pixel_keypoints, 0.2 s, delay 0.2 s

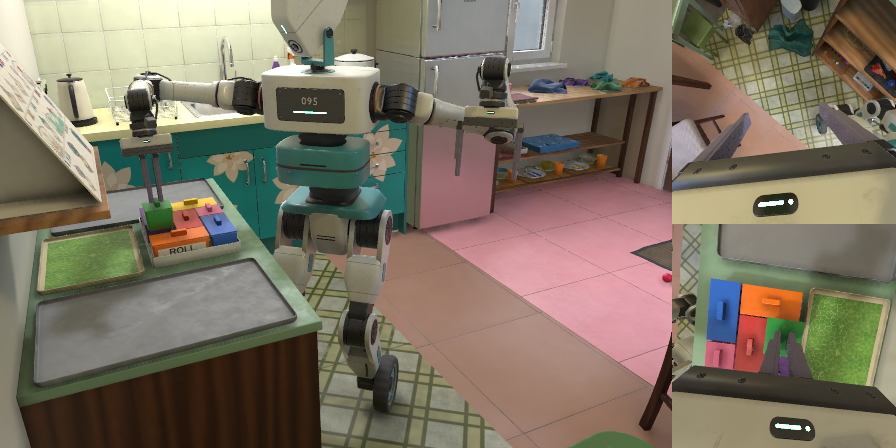R -486 -70 1541, 12 98 15, -92 17 -36, 13. L 382 -129 1460, -6 99 15, -95 -10 28, 128. Base. Camera 675, -2 -92 -39

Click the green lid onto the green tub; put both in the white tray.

R316421513326485511319487514 L652352500 B500500500
